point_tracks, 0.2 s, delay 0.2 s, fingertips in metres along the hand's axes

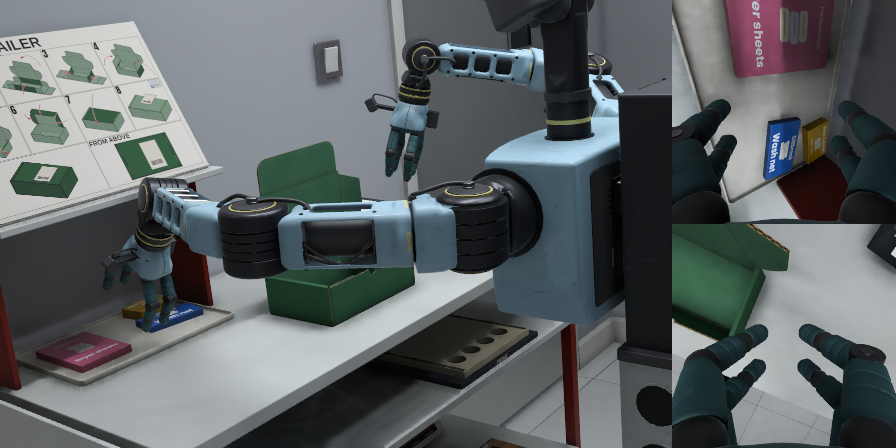R 126 -107 1796, -15 94 31, 26 -27 93, 26, tips 19 -21 131, 19 21 131, -19 21 131, -19 -26 131. L -340 129 1572, -32 77 56, -69 -59 42, 92, tips 19 54 131, 19 -54 131, -19 -54 131, -19 54 131. Base. Camera 1412, -11 -96 -25
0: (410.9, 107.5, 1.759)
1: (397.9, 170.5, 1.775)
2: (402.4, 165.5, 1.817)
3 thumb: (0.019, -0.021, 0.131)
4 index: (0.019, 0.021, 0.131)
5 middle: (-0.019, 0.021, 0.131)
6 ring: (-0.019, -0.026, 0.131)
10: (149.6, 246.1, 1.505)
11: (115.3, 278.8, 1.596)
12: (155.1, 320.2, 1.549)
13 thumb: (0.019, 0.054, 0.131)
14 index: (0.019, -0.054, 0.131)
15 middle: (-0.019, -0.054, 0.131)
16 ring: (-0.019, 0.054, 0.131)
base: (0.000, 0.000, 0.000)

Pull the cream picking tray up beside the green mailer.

0: (410.7, 107.6, 1.759)
1: (397.5, 170.8, 1.774)
2: (402.4, 165.4, 1.819)
3 thumb: (0.019, -0.022, 0.131)
4 index: (0.019, 0.023, 0.131)
5 middle: (-0.019, 0.023, 0.131)
6 ring: (-0.019, -0.023, 0.131)
10: (150.2, 265.5, 1.522)
11: (116.6, 297.5, 1.612)
12: (156.4, 338.4, 1.565)
14 index: (0.019, -0.055, 0.131)
15 middle: (-0.019, -0.055, 0.131)
16 ring: (-0.019, 0.055, 0.131)
